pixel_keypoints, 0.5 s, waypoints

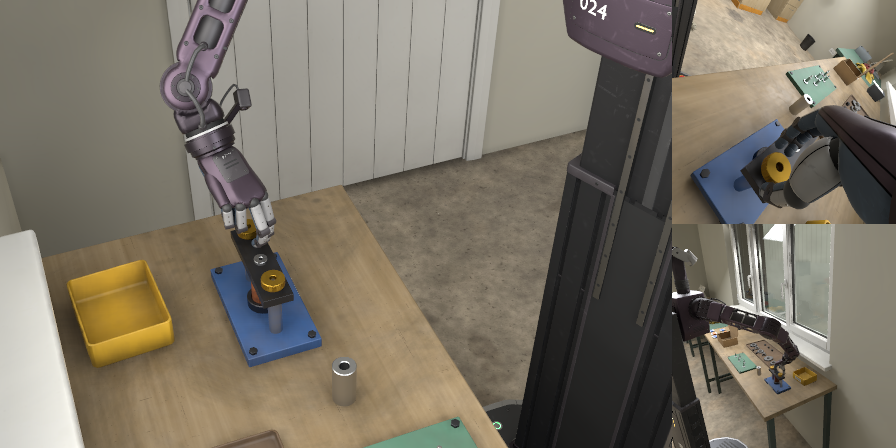R -115 5 1263, 1 76 65, 64 50 -59, 38, tips 12 14 105, 20 65 106, 5 65 106, -8 34 56, -18 33 50. Base. Camera 939, 0 -76 -65

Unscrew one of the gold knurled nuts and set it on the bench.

R408394500425483503403524496t499500500i500500500m500501500r500500499l500500500 B500500500
